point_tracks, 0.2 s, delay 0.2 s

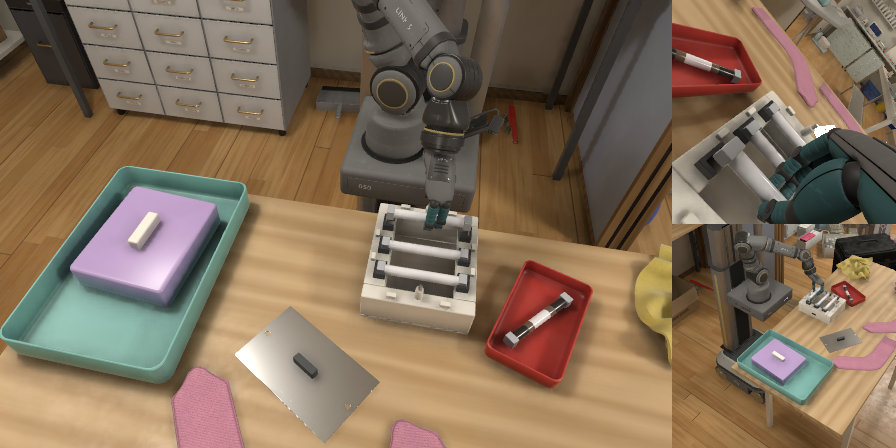R 159 -12 797, -1 58 81, -20 79 -57, 11, tips 13 28 105, 18 51 105, 4 51 105. Base. Camera 689, -1 -66 -75
0: (447.6, 165.1, 0.699)
1: (434.3, 208.1, 0.806)
2: (432.6, 223.2, 0.788)
3: (0.013, 0.028, 0.105)
4: (0.018, 0.051, 0.105)
5: (0.004, 0.051, 0.105)
base: (0.000, 0.000, 0.000)

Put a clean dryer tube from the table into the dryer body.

0: (446.0, 174.3, 0.713)
1: (432.9, 217.9, 0.816)
2: (431.8, 227.6, 0.804)
3: (0.013, 0.038, 0.103)
4: (0.018, 0.046, 0.103)
5: (0.004, 0.047, 0.104)
